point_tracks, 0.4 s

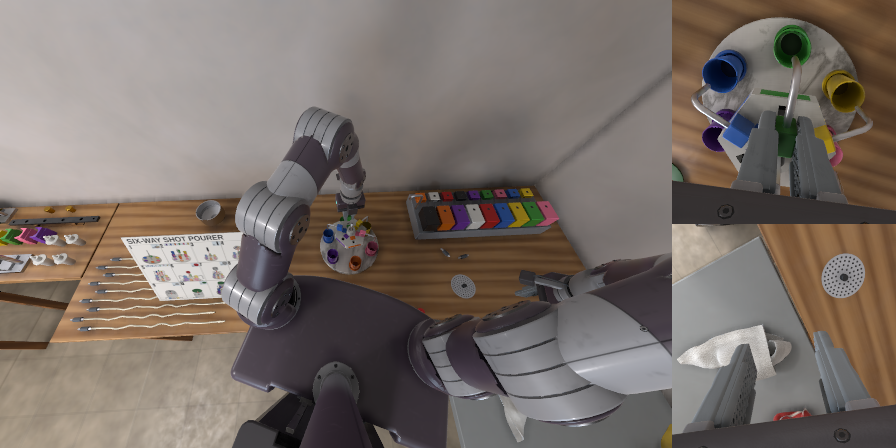R 479 206 565, 0 49 87, 21 -85 48, 48. L 48 -32 856, 0 49 87, 98 -17 10, 16. Base. Camera 922, 0 -49 -87
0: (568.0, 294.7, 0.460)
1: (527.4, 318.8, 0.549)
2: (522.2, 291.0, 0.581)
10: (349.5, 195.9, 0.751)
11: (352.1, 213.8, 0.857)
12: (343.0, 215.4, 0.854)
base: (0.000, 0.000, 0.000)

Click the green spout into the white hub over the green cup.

0: (567.8, 294.5, 0.461)
1: (527.3, 318.7, 0.549)
2: (522.1, 290.9, 0.582)
10: (348.5, 197.4, 0.773)
11: (349.8, 216.3, 0.876)
12: (344.8, 217.1, 0.874)
base: (0.000, 0.000, -0.001)
